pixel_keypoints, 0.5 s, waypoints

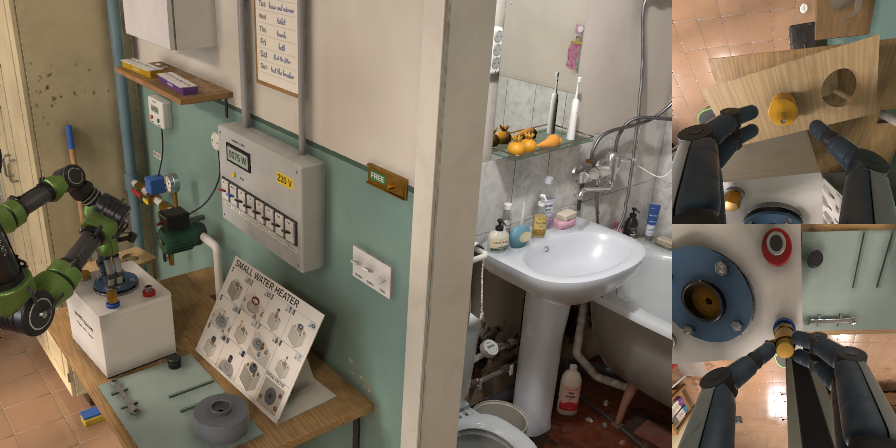R -599 154 1974, 0 92 39, 63 31 -72, 17, tips 0 -17 145, 12 17 147, -12 17 147. L -721 61 2299, -1 92 40, 91 -16 38, 56, tips 0 37 145, 12 -36 147, -12 -36 146. Base. Camera 1207, 1 -92 -40

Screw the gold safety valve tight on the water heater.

R269524500272583497277586504t500512496i500490497m500490497 L263474500281525501253531499t500500500i500500499m500500500 B500500500
